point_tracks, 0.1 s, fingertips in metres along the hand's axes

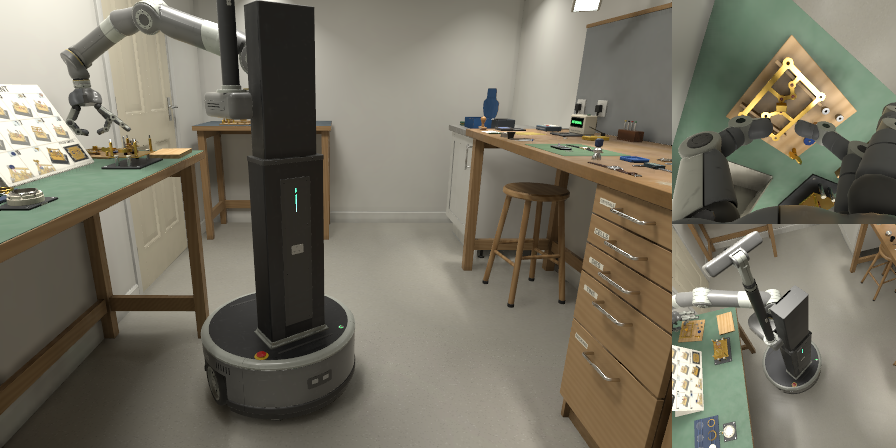R -958 -354 1716, 5 95 32, 87 -20 45, 27, tips 0 -26 158, 30 125 157, 0 24 160, -30 125 157. Base. Camera 1130, 0 -96 -30
0: (85.3, 101.9, 1.677)
1: (85.7, 134.0, 1.705)
2: (98.9, 132.7, 1.727)
3 thumb: (0.000, -0.026, 0.158)
4 index: (0.030, 0.125, 0.157)
5 middle: (0.000, 0.024, 0.160)
6 ring: (-0.030, 0.125, 0.157)
base: (0.000, 0.000, 0.000)

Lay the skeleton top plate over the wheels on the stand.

0: (85.9, 102.9, 1.680)
1: (86.0, 134.9, 1.708)
2: (99.2, 133.7, 1.729)
3 thumb: (0.000, -0.027, 0.158)
5 middle: (0.000, 0.023, 0.160)
6 ring: (-0.030, 0.125, 0.156)
